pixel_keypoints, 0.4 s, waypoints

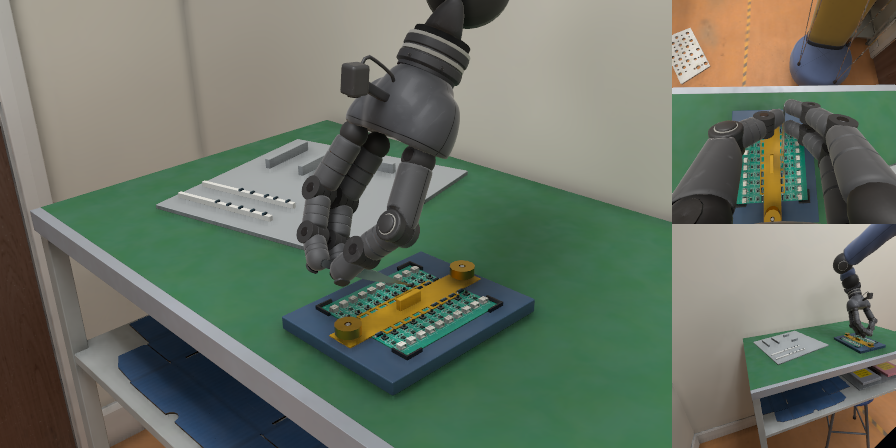R 4 29 713, -42 91 5, -59 -31 75, 0, tips 0 -10 176, 15 9 178, -15 10 178. Camera 1189, -5 -91 -41

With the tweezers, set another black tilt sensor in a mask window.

R560368502510558502497546502t500513495i500489495m500490496
